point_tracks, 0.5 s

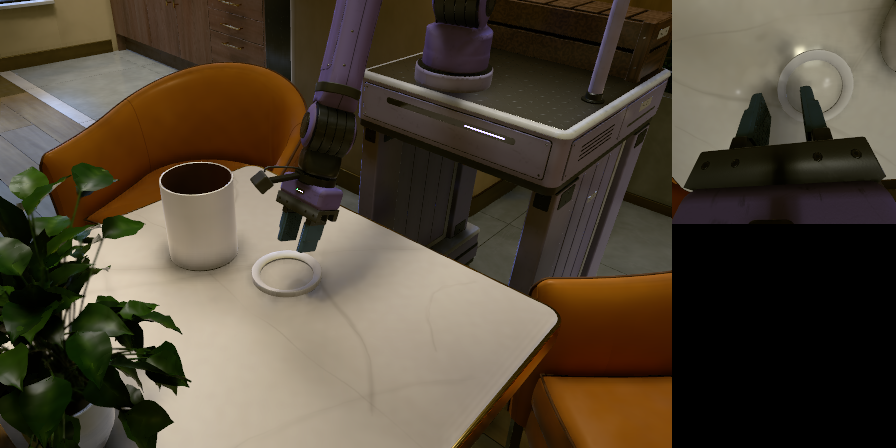R -64 25 932, -28 92 28, -73 -39 57, 36. Camera 1378, 4 -85 -53
0: (315.9, 170.4, 0.899)
1: (308.4, 244.9, 0.917)
2: (285.5, 231.4, 0.948)

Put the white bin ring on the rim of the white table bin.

0: (320.8, 212.4, 0.939)
1: (313.4, 283.0, 0.956)
2: (291.3, 268.8, 0.988)
